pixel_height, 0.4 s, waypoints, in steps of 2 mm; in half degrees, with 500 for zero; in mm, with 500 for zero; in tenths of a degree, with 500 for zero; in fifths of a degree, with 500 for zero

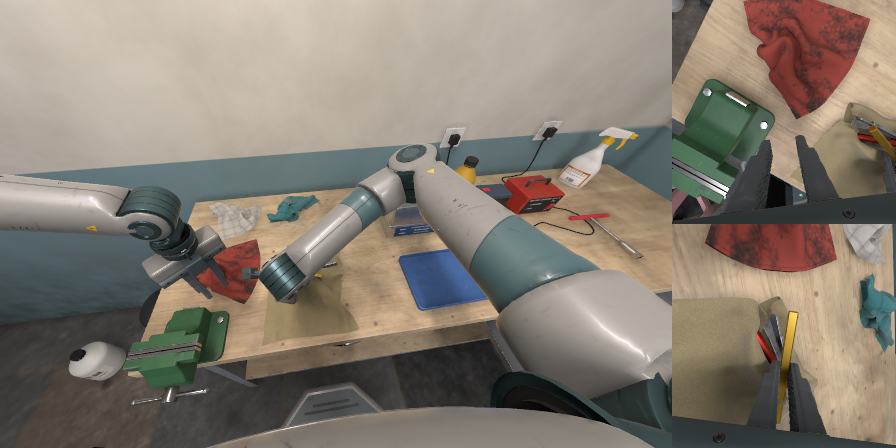R -112 599 341, -5 85 52, 17 -51 84, 12. L -297 517 252, 0 100 0, 67 0 75, 32. Base. Head -8 48. Camera 1578, 0 75 67, 100 0 0

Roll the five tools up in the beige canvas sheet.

R297268494484493524497 L214286530 B500500500
